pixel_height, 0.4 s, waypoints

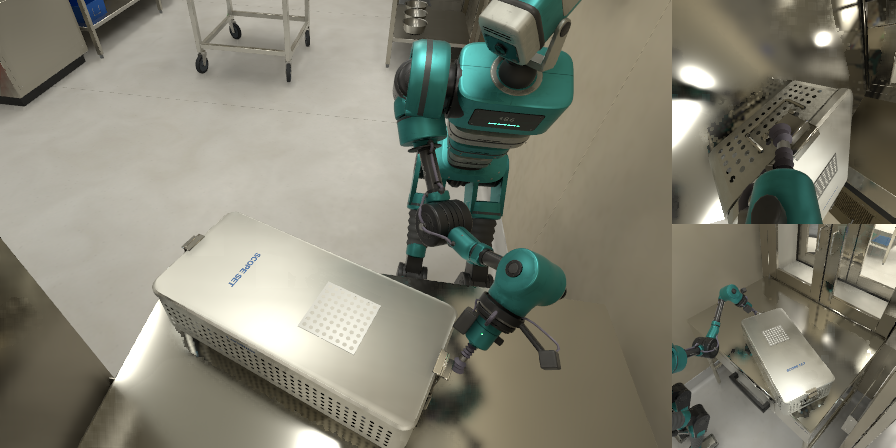R 207 615 295, -49 77 -41, -48 -63 -61, 40. Camera 719, 2 71 70, 100 -3 0

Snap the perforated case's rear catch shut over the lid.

R452364108500500501500
